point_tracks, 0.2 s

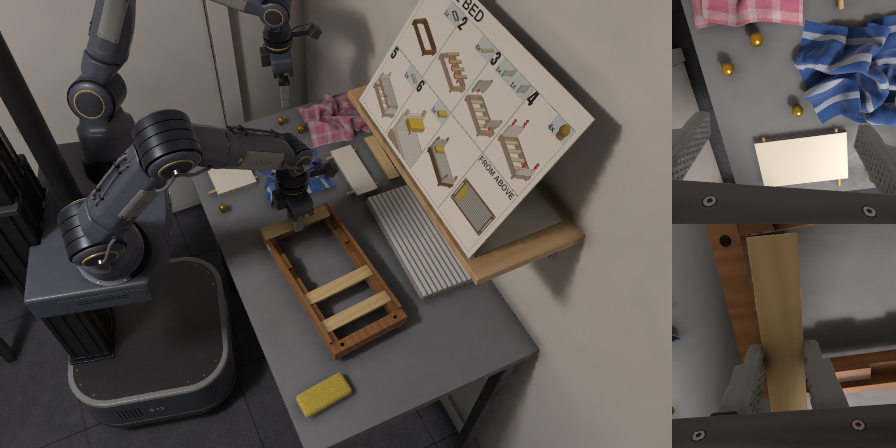R -94 -9 1443, -2 59 81, 44 73 -52, 29. L -133 -340 1546, -1 59 81, 19 79 -58, 110. Base. Camera 2019, 1 -59 -81
0: (292.2, 185.9, 1.346)
1: (289.9, 211.4, 1.456)
2: (298.5, 227.0, 1.430)
10: (278.1, 45.2, 1.449)
11: (285.0, 103.1, 1.508)
12: (277.4, 68.1, 1.584)
base: (0.000, 0.000, 0.000)

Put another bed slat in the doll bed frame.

0: (305.3, 199.1, 1.324)
1: (302.7, 225.1, 1.432)
2: (311.1, 239.0, 1.409)
10: (278.0, 45.2, 1.449)
11: (285.0, 103.1, 1.509)
12: (277.3, 68.0, 1.584)
